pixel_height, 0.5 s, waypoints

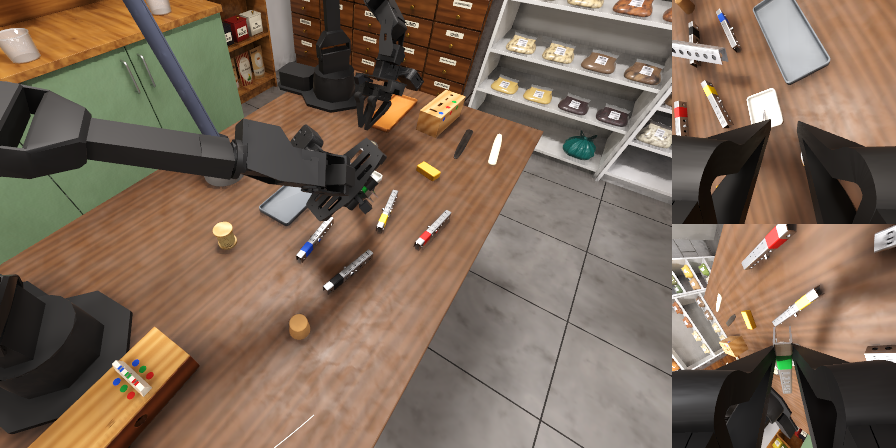R 58 427 448, 44 70 56, -66 67 -33, 14. L 71 428 673, -26 86 -43, -46 28 84, 24. Camera 539, 0 76 65, 100 0 0

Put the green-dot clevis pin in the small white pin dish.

R359226114517561537490 L358091158499500500499
